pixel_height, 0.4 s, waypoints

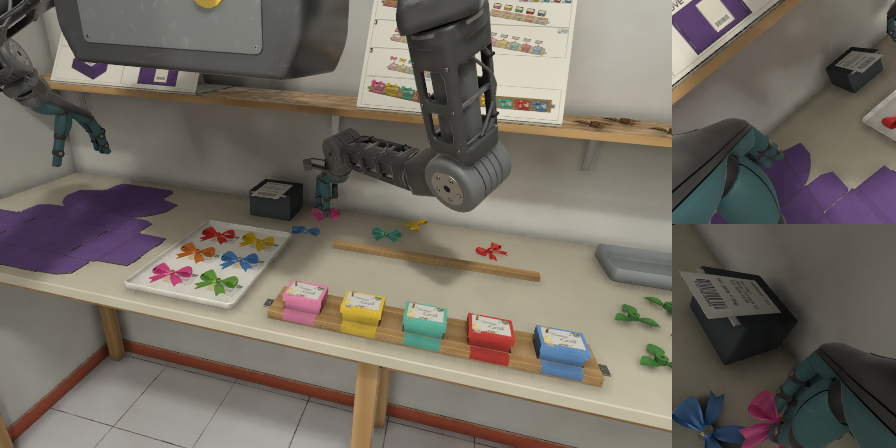R -10 428 1019, 1 100 1, -23 0 97, 8, tips 15 38 124, 24 62 125, 6 59 126, -10 42 56. L -545 269 900, 1 100 1, -39 1 -92, 96, tips 15 12 123, 21 -106 124, 4 -106 125, -13 -107 122. Base. Camera 476, 2 41 91, 100 -5 0

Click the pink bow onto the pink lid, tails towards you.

R319222058500515501492t502517494i499492497m499490496r499501499 L081154206500500500500 B499500500
